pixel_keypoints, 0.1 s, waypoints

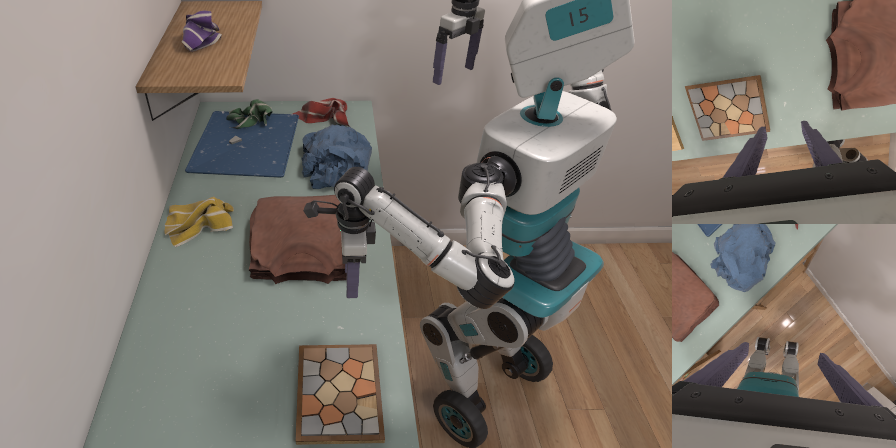R 330 -426 1502, 0 74 67, 76 -44 49, 128. L 34 123 1182, 0 74 67, -3 -67 74, 64. Base. Camera 1060, 0 -74 -67

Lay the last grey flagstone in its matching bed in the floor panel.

R623209501599284501633261501 L515522502512560502514602502 B649476317
